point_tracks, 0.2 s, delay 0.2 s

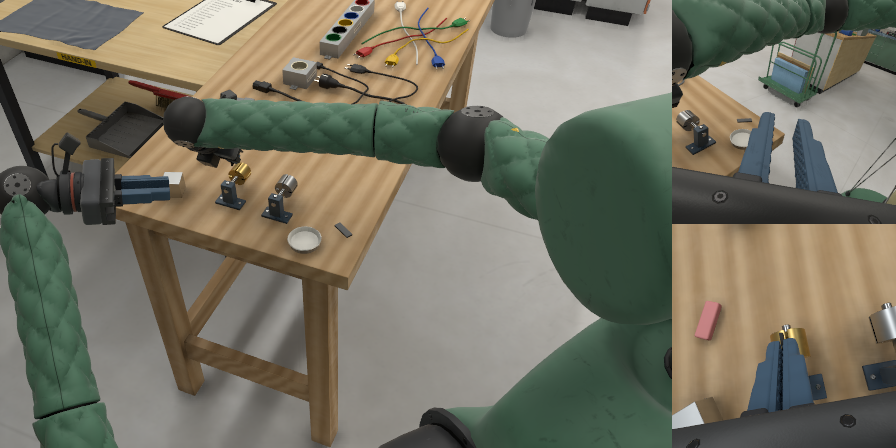R -215 -139 1362, 22 20 95, 93 26 -27, 2. L -284 -58 1070, 96 -6 26, 23 68 -70, 18. Camera 951, 0 -71 -70
0: (207.7, 137.3, 1.247)
1: (226.8, 154.8, 1.365)
2: (236.1, 157.2, 1.359)
10: (82.7, 190.8, 1.039)
11: (161.5, 195.1, 1.057)
12: (160.5, 180.1, 1.084)

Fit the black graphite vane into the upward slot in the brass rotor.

0: (211.3, 139.7, 1.260)
1: (230.2, 156.7, 1.377)
2: (238.7, 158.9, 1.372)
10: (82.6, 190.7, 1.040)
11: (161.4, 195.0, 1.057)
12: (160.4, 180.0, 1.084)
